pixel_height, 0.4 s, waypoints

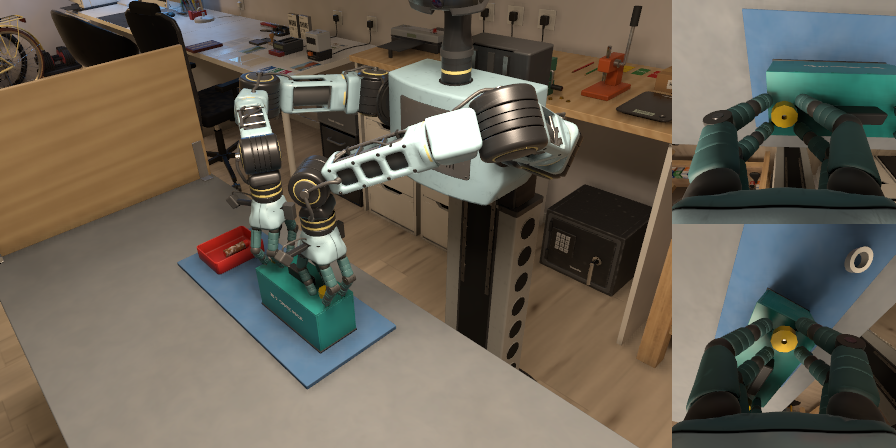R -170 627 892, 0 100 -1, 37 1 93, 23, tips 19 -19 131, 19 20 131, -19 20 131, -19 -20 131. L -68 627 772, 1 100 0, -66 0 75, 23, tips 19 19 131, 19 -19 131, -19 -20 131, -19 19 131. Base. Camera 753, -4 53 84, 100 8 0

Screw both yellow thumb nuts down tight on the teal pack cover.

R276253127500500500489t500505500i500494500m500495500r500505500 L326288126500500500488t500493500i500505500m500506500r500494500 B500501500
